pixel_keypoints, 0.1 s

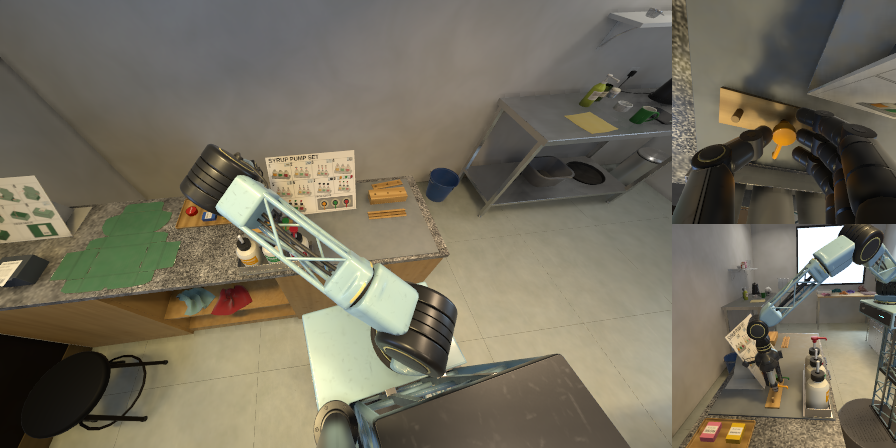R -322 -17 1093, 11 69 72, 93 -34 17, 30, tips 0 -27 176, 30 24 178, 0 26 178, -30 23 178. Base. Camera 940, 0 -58 -81

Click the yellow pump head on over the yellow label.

R425465500431495501437492499t500505498i500499499m500496499r500498499 B500500500
